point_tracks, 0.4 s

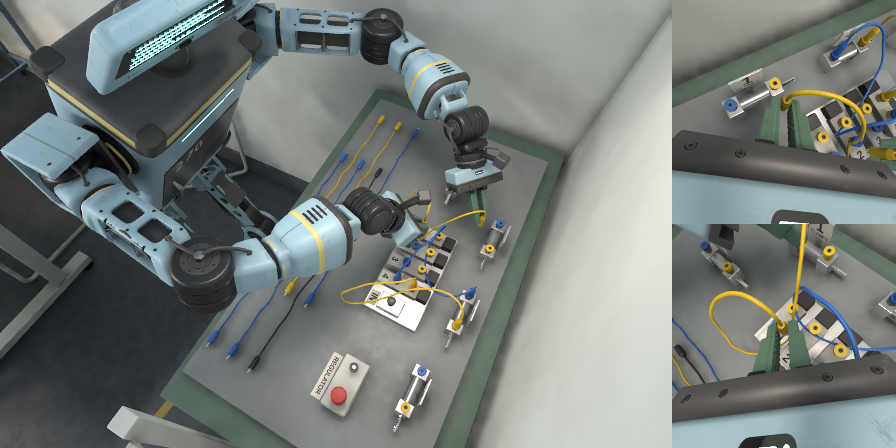R 188 3 948, 63 13 77, 42 77 -48, 11. L 326 -17 959, 24 92 30, -94 30 -17, 11. Base. Camera 939, -1 -52 -86
0: (391.1, 216.6, 0.855)
1: (415.7, 218.8, 0.955)
2: (423.0, 229.6, 0.940)
10: (471.1, 164.2, 0.923)
11: (473.0, 217.4, 0.956)
12: (484.9, 213.4, 0.961)
base: (0.000, 0.000, 0.000)

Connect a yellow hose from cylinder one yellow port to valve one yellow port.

0: (404.1, 217.8, 0.867)
1: (428.3, 221.8, 0.964)
2: (433.1, 228.7, 0.954)
10: (479.5, 175.0, 0.921)
11: (483.2, 227.2, 0.954)
12: (491.0, 224.5, 0.958)
